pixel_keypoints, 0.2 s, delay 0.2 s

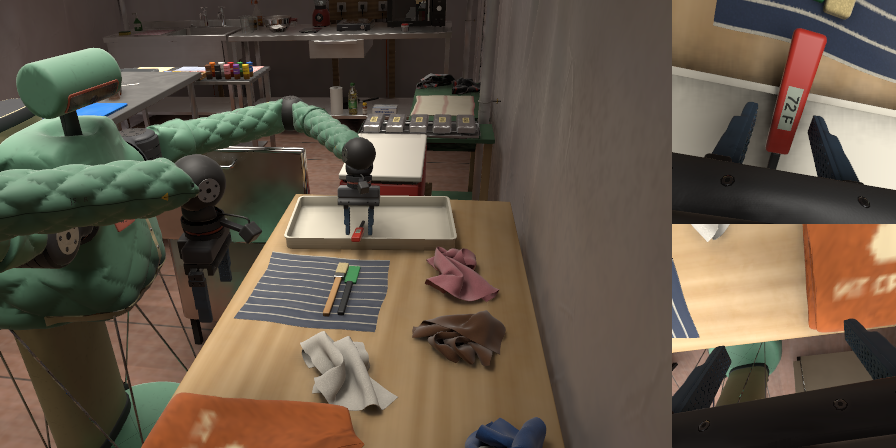R -207 121 941, 4 89 46, -9 46 -88, 110. L 63 17 1488, 1 97 23, -99 -2 13, 50. Base. Camera 746, -4 -89 -46

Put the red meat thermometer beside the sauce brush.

R370513501390573501369638501 L522444500 B500500500
